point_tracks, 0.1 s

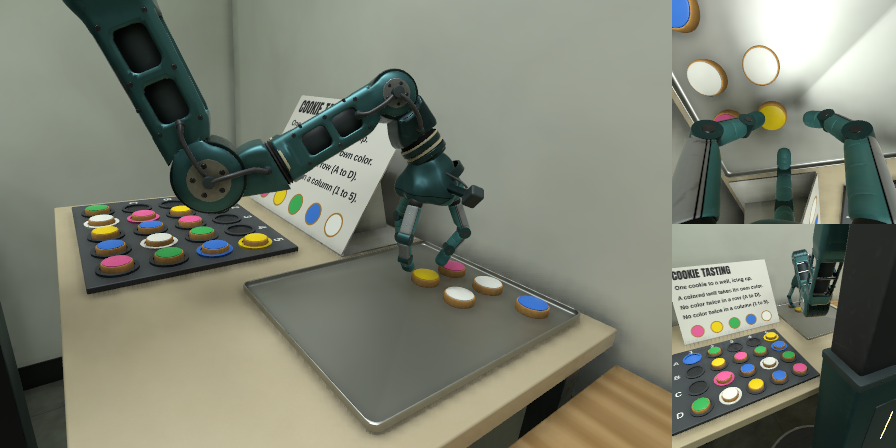R 129 48 621, -6 94 33, -99 -9 7, 53, tips 0 -35 152, 30 17 152, -30 18 152. Base. Camera 296, 5 -94 -33
0: (428.4, 178.9, 0.582)
1: (441.2, 256.1, 0.619)
2: (394.3, 251.6, 0.624)
3: (0.000, -0.035, 0.152)
4: (0.030, 0.017, 0.152)
5: (-0.030, 0.018, 0.152)
base: (0.000, 0.000, 0.000)

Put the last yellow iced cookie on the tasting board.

0: (436.1, 182.7, 0.588)
1: (449.0, 258.6, 0.625)
2: (402.6, 254.6, 0.631)
3: (0.000, -0.034, 0.152)
4: (0.029, 0.017, 0.152)
5: (-0.030, 0.017, 0.152)
